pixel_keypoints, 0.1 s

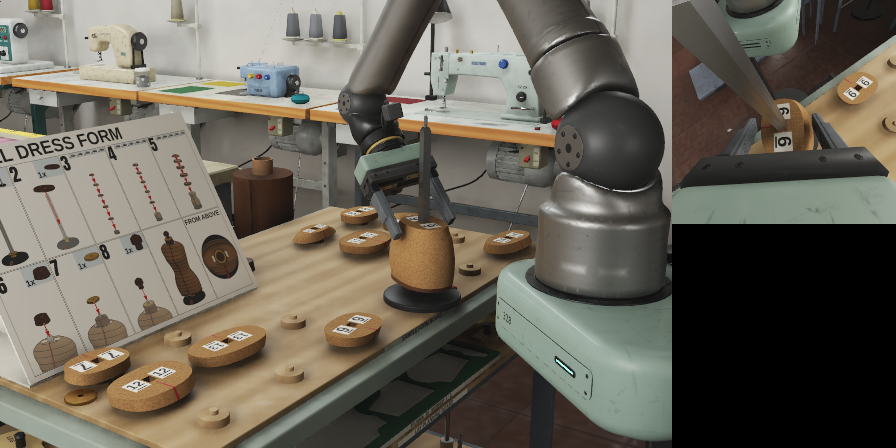R 126 -2 1321, 38 84 -40, -90 24 -36, 79. Base. Camera 492, -1 -96 -27

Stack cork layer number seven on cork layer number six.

R550391501611478502554501502 B500500500
